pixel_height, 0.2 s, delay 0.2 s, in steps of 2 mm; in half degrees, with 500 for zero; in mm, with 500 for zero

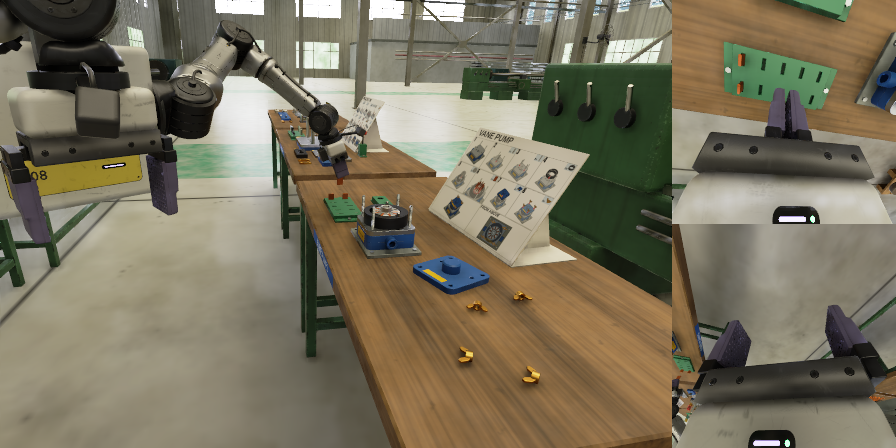R -203 125 350, 0 100 0, -72 0 -70, 94. L 25 310 1256, 33 94 8, 24 0 -97, 4. Camera 1256, 1 36 93, 100 -2 0

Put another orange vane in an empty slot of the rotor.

R105208566500500500500 L361172485500488500496
